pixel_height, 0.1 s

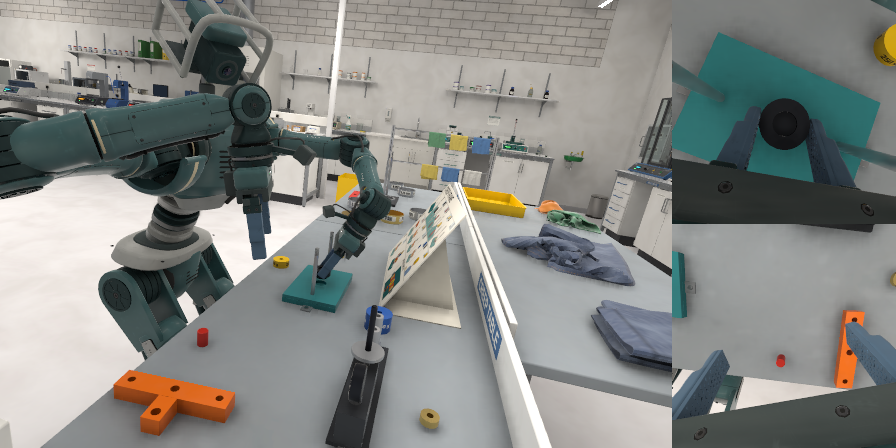R -97 216 612, 17 98 2, 10 0 -99, 110. L 15 388 919, -49 87 2, 6 0 100, 43. Base. Camera 448, 3 28 96, 99 -11 0

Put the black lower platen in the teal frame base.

R261237232 L323268059500500500490
